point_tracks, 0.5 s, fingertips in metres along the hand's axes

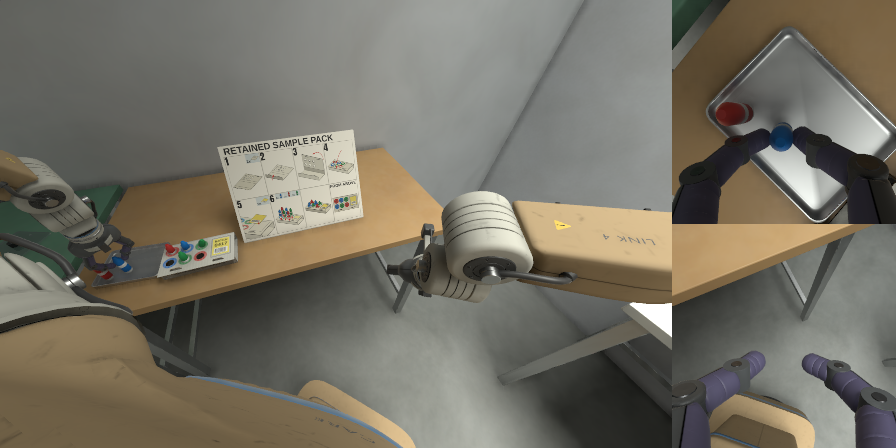R 172 113 514, 10 22 97, 99 12 -13, 28, tips 0 -23 146, 0 22 146. L -605 100 622, -30 54 79, 51 -61 61, 15, tips 0 14 147, 0 -18 148. Base. Camera 570, 0 -70 -71
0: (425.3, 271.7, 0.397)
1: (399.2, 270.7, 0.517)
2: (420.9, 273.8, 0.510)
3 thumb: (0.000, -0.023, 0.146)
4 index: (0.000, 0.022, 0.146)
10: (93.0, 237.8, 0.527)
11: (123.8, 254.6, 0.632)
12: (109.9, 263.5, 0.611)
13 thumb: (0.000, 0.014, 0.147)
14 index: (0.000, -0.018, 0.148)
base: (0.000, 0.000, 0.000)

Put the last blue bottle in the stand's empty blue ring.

0: (425.1, 271.6, 0.397)
1: (399.0, 270.6, 0.517)
2: (420.7, 273.7, 0.511)
10: (81.3, 227.3, 0.502)
11: (112.3, 248.4, 0.603)
12: (103.9, 253.6, 0.590)
13 thumb: (0.000, 0.004, 0.142)
14 index: (0.000, 0.000, 0.140)
